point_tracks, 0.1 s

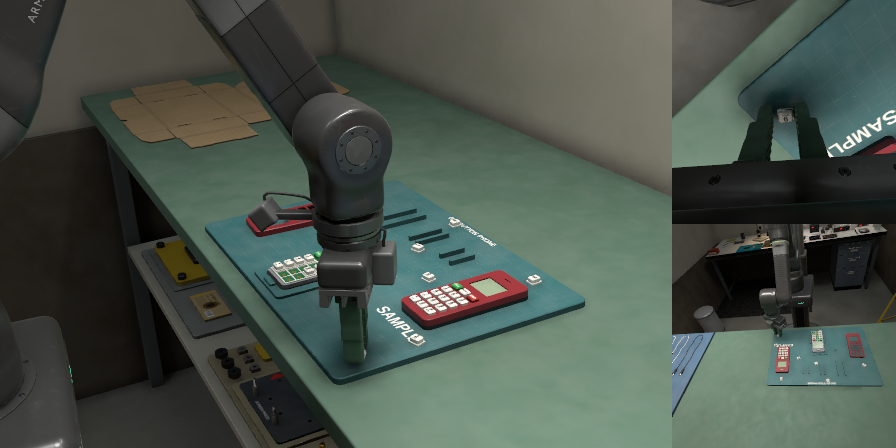R 22 124 910, 6 91 40, 17 -41 90, 20. Base. Camera 507, -6 -91 -40
0: (349.5, 237.9, 0.862)
1: (352.9, 352.1, 0.892)
2: (358.6, 331.8, 0.928)
base: (0.000, 0.000, 0.000)

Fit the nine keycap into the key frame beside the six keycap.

0: (349.2, 238.0, 0.862)
1: (353.5, 349.6, 0.897)
2: (357.7, 334.3, 0.924)
